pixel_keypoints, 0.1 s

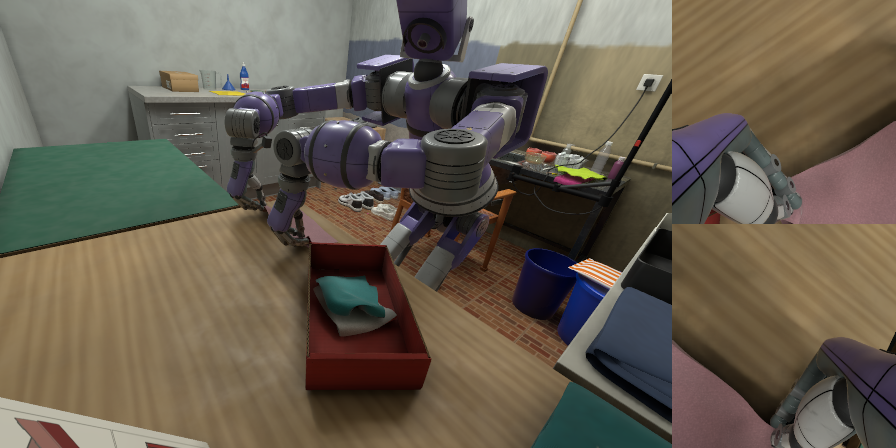R -211 -51 864, 39 59 71, -64 72 -25, 0, tips 12 38 125, 18 50 125, 5 47 124, -12 47 122. L -88 26 738, 36 57 73, 70 -69 19, 0, tips 11 -44 122, 21 -44 123, 4 -56 128, -13 -47 122. Base. Camera 406, 8 -88 -46

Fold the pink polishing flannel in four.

R389430487420471488415479488t506520494i501487495m499499500 L428472485457514487451524487t506488495i498506498m500509495r500500500 B500500500
